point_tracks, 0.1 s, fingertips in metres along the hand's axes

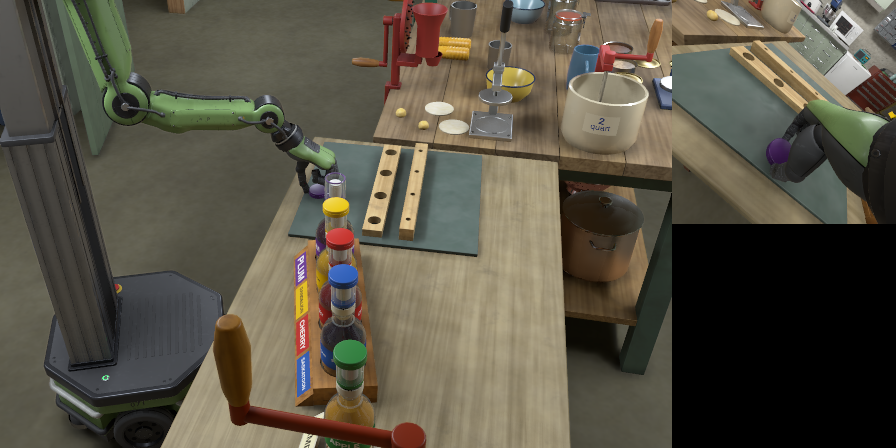R -39 -82 1659, 0 81 59, 100 2 -3, 25, tips 16 19 124, 15 74 125, 6 44 69, -10 40 61. Base. Camera 941, -1 -81 -59
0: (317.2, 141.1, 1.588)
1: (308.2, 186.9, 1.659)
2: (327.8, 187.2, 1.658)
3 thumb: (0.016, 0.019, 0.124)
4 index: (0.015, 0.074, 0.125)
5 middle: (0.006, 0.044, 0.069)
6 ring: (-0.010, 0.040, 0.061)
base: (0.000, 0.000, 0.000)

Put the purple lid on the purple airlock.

0: (317.5, 128.5, 1.557)
1: (311.8, 175.6, 1.629)
2: (325.1, 176.1, 1.628)
3 thumb: (0.016, 0.034, 0.121)
4 index: (0.017, 0.058, 0.122)
5 middle: (0.006, 0.044, 0.067)
6 ring: (-0.010, 0.040, 0.060)
